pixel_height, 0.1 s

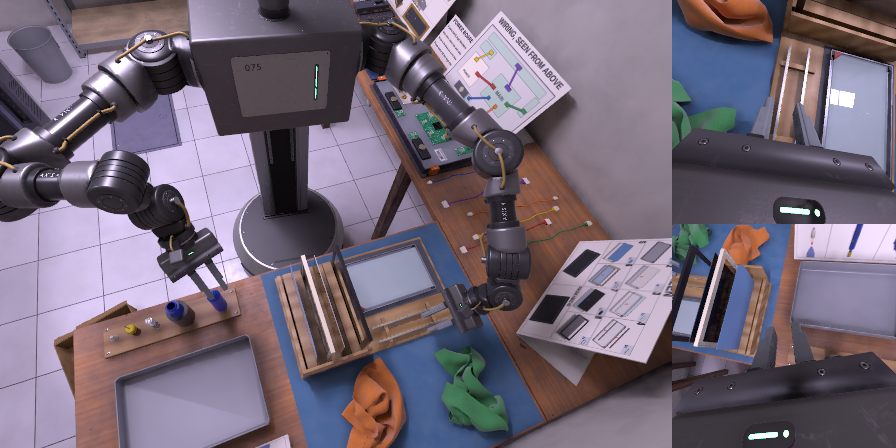R -194 733 224, 42 76 -49, -76 0 -65, 22. L 322 903 202, -62 76 -19, -31 -1 95, 28. Base. Camera 977, 7 88 47, 100 -8 0

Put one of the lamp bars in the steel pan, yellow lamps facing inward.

R215288244 L429321074499500500500 B500500500
